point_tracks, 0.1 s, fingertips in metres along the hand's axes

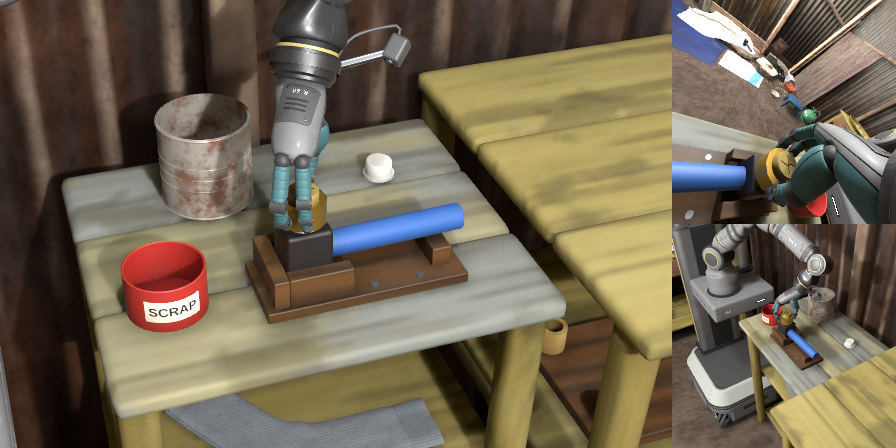R -32 -18 986, -1 81 59, -28 57 -77, 35, tips 7 15 104, 25 62 105, 5 64 105. Base. Camera 666, 1 -81 -59
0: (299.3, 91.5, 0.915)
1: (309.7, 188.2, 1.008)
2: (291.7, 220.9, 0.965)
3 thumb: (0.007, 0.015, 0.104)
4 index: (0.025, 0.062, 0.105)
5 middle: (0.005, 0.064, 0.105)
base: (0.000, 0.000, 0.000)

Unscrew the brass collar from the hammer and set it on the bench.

0: (301.0, 90.2, 0.915)
1: (295.0, 191.8, 1.001)
2: (309.0, 215.2, 0.971)
3 thumb: (0.020, 0.058, 0.085)
4 index: (0.017, 0.034, 0.095)
5 middle: (0.004, 0.047, 0.100)
